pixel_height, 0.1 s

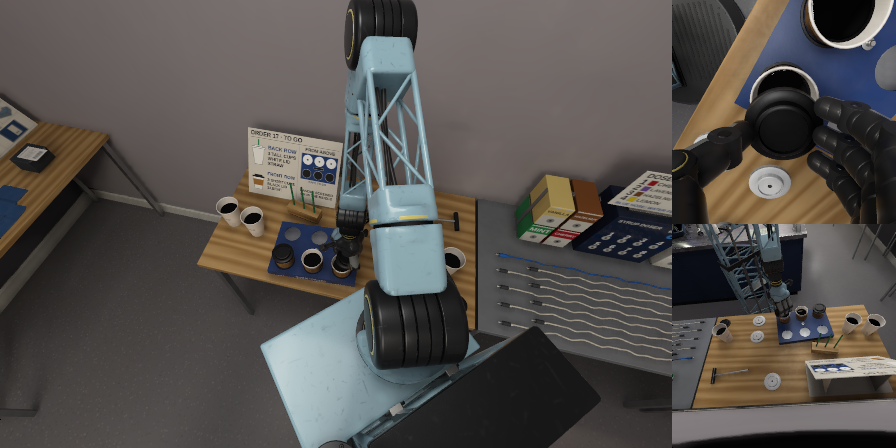R 42 1026 514, -1 100 4, -34 -4 94, 55, tips 0 -40 176, 30 36 178, 0 38 178, -30 36 178. Base. Camera 1176, 0 84 54, 100 0 0

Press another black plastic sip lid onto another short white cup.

R343257141500500500497t500501500i500500500m500498500r500500500 B500500500
